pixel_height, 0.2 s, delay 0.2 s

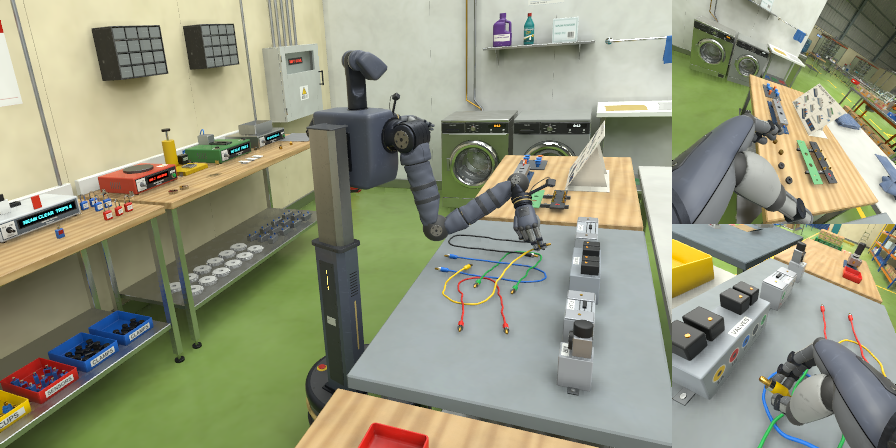R 610 684 1610, 32 94 -15, -38 -2 -92, 10, tips 14 34 124, 23 59 125, 6 59 125, -10 42 56, -22 42 51. L 364 393 2273, 84 45 -31, -36 2 -93, 96, tips 15 12 123, 21 -106 124, 4 -106 125, -13 -107 122, -28 -104 102. Base. Camera 778, -3 33 94, 100 8 0

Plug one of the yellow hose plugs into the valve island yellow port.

R541249078501506496490t504527488i498488496m499487494r500499501l500500500 L428128386500500500500 B500500500
